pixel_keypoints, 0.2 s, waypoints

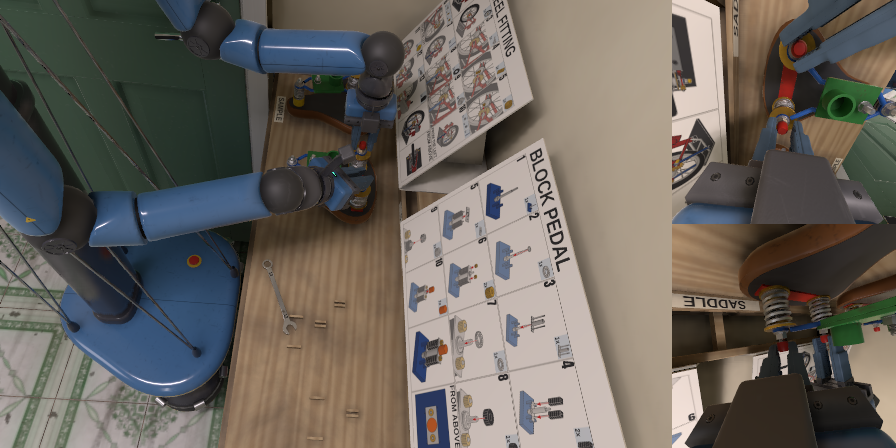R 52 -91 918, 63 -17 75, -61 -71 35, 14. L 56 -173 974, -10 51 85, -99 -9 -7, 23. Base. Camera 865, 11 -52 -85

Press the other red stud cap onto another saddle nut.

R487441504529440507520426504 L536314500516375500536378500 B500500500
